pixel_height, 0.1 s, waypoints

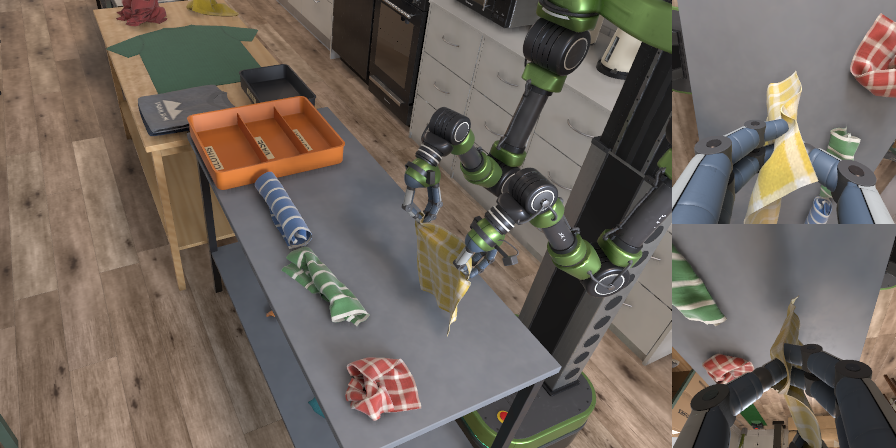R 257 861 1024, 8 94 -34, 93 5 36, 0, tips 0 -3 141, 12 4 144, -12 6 144. L 340 861 854, -12 99 9, -87 -6 -48, 0, tips 0 2 140, 12 -5 144, -12 -5 145. Base. Camera 1083, 4 65 76, 100 -5 0

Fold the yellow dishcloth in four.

R414227200500500500500t500519488i500484492m500483491 L458278200500500500500t500481489i500516492m500518490 B500500500
